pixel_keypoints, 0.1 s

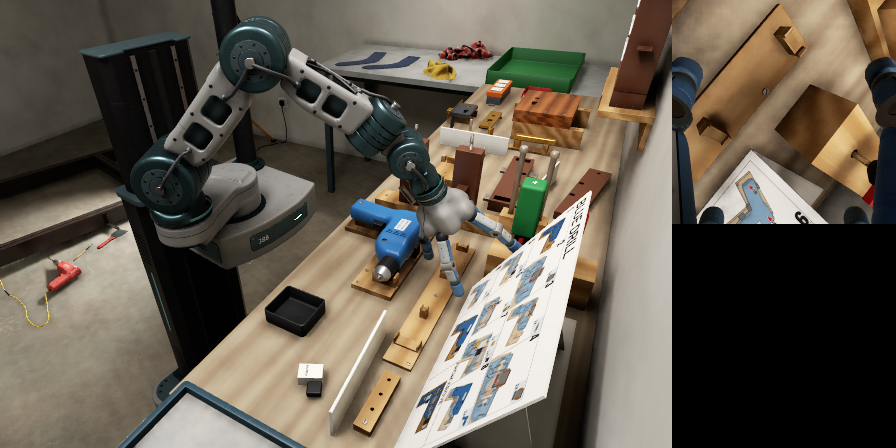R 264 53 903, 55 66 50, 74 -11 -67, 160, tips 0 -93 158, 93 0 158, 0 93 158, -93 0 158. Base. Camera 624, -3 -83 -55

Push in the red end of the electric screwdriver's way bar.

R605478501592543501676534501t500500500i500500500m500500500r500500500 B500500500
